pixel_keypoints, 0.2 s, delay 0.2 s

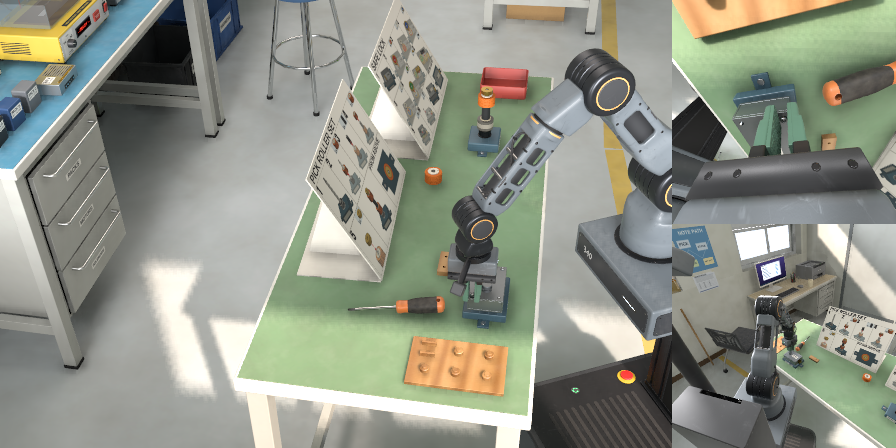R 278 138 1842, 7 78 62, -97 -8 21, 12. Base. Camera 2142, -5 -79 -61

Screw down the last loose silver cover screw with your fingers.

R635531501639592507628603495 B500500500
